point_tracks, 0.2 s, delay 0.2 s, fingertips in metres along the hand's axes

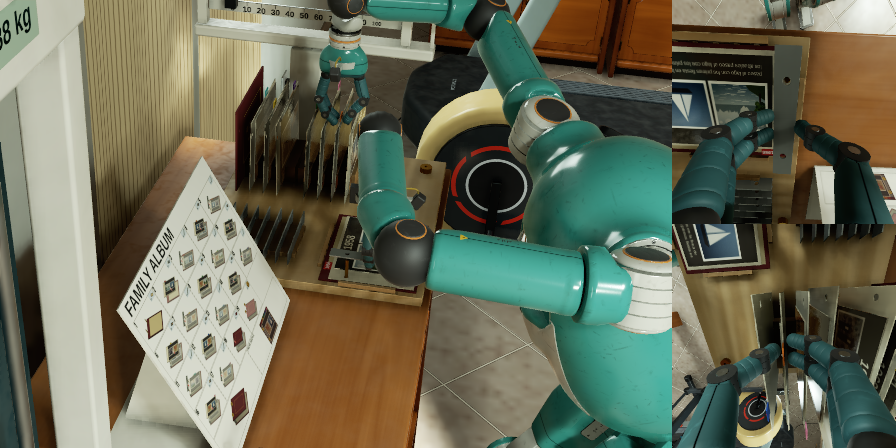R 9 -207 2086, -4 85 53, -98 -13 12, 6, tips 0 -12 145, 12 11 146, -12 11 146. L 60 52 1868, -4 84 54, -18 52 -83, 20, tips 0 19 145, 12 -18 147, -12 -18 146. Base. Camera 1104, 5 -85 -53
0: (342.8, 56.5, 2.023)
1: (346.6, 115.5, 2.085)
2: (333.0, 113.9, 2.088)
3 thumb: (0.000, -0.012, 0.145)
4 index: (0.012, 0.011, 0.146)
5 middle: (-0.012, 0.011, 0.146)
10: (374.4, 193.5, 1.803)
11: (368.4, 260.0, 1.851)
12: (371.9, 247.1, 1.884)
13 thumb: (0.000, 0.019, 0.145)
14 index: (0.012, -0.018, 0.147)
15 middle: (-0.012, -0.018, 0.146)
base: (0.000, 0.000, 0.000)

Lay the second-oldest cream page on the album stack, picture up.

0: (342.3, 61.2, 2.027)
1: (344.8, 119.8, 2.089)
2: (333.9, 118.5, 2.091)
3 thumb: (0.000, -0.008, 0.146)
4 index: (0.012, 0.007, 0.146)
5 middle: (-0.012, 0.007, 0.146)
10: (374.1, 197.9, 1.808)
11: (368.7, 261.6, 1.862)
12: (370.9, 253.5, 1.883)
13 thumb: (0.000, 0.014, 0.143)
14 index: (0.012, -0.013, 0.145)
15 middle: (-0.012, -0.015, 0.145)
